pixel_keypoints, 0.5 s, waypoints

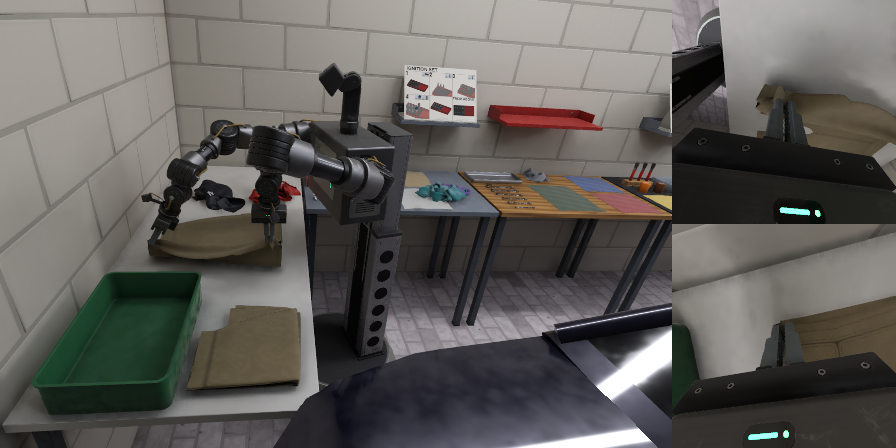R -644 57 1383, -56 76 33, -12 -47 88, 6. L -225 46 1325, -9 83 56, -99 -1 -14, 5. Base. Camera 1626, 7 -88 -46

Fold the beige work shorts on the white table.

R334471516318512516320507515 L433446533428491530437491531 B501500500
